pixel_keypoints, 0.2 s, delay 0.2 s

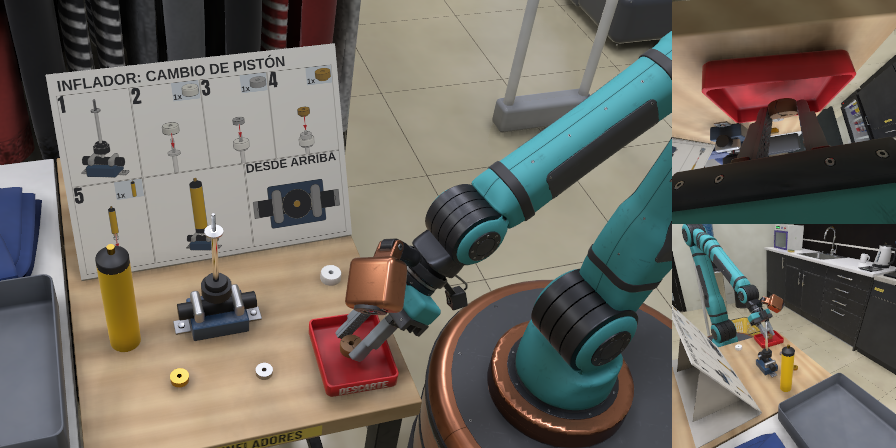R 23 161 1181, -65 72 24, 46 63 -63, 30. Camera 1742, 6 -73 -69

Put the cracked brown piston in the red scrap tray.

R573595511511678503519694519
